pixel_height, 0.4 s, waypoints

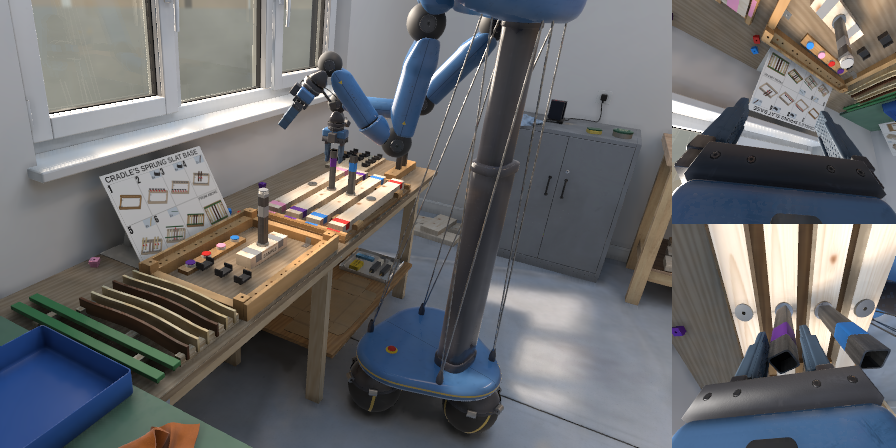R 35 622 1999, 0 100 0, 94 0 -33, 44. L -132 389 1631, -58 82 3, -5 0 -100, 94. Base. Camera 790, 3 41 91, 100 -7 0

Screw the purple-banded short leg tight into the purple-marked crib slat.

R333158168500455500500 L285119401 B500501500
